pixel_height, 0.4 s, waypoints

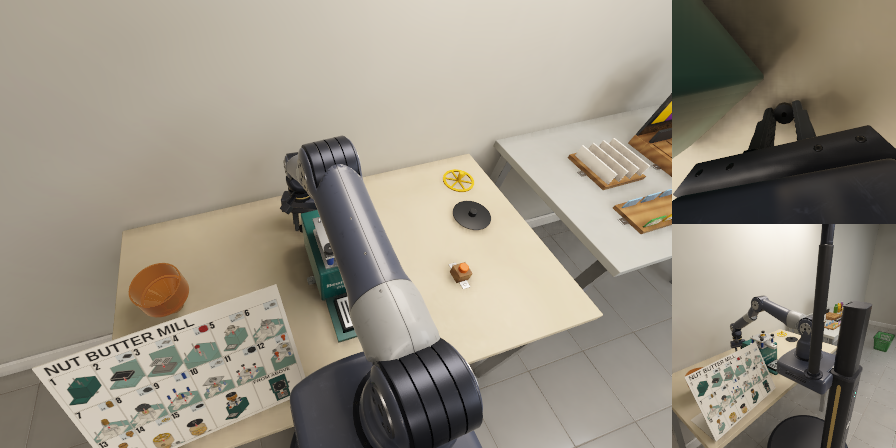R -102 831 622, -1 98 -20, -99 1 10, 26. Base. Head -17 53. Camera 850, 0 80 61, 100 0 0

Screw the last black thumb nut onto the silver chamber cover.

R301220048500500500493 B500500500
